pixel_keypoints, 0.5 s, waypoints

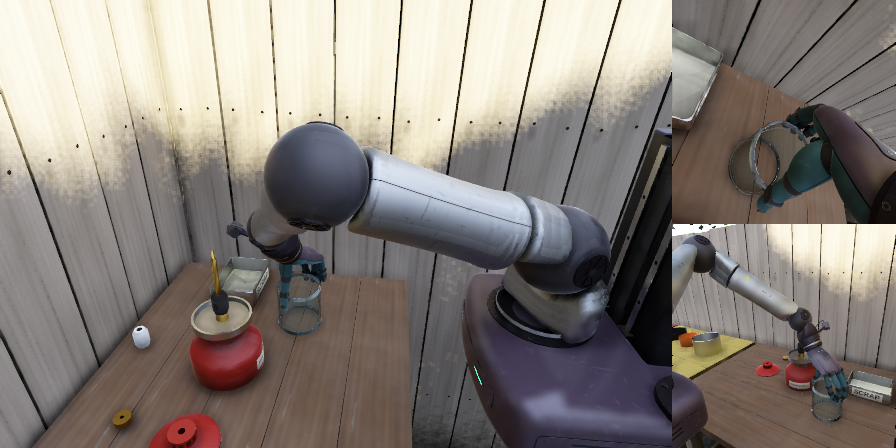R -84 143 909, 0 89 45, 42 -41 81, 96, tips 15 -13 123, 21 97 125, 4 98 125, -12 93 122, -28 90 109. Base. Camera 1457, 1 -89 -46

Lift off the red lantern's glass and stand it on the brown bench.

R459503476446597474474555483t500491495i500516495m500515497r500519497l500517491
